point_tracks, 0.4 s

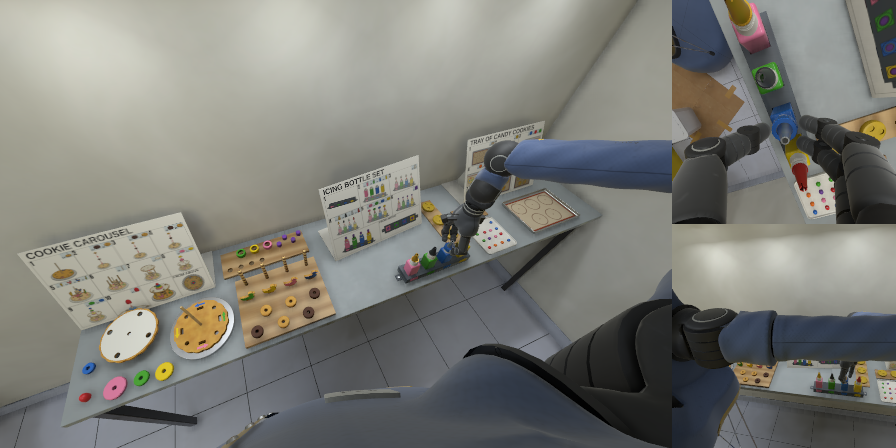R 410 71 928, -1 63 77, 3 -77 63, 36, tips 0 -29 177, 15 29 179, -15 28 178. Base. Head -15 50. Camera 884, 0 -64 -77
0: (463.9, 221.5, 0.836)
1: (452.7, 249.8, 0.911)
2: (448.9, 236.9, 0.946)
3: (0.000, -0.029, 0.177)
4: (0.015, 0.029, 0.179)
5: (-0.015, 0.028, 0.178)
base: (0.000, 0.000, 0.000)
head: (-0.260, 0.874)

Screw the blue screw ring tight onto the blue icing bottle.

0: (464.4, 221.5, 0.835)
1: (458.4, 248.1, 0.915)
2: (444.4, 238.6, 0.940)
3: (0.000, -0.030, 0.177)
head: (-0.257, 0.874)
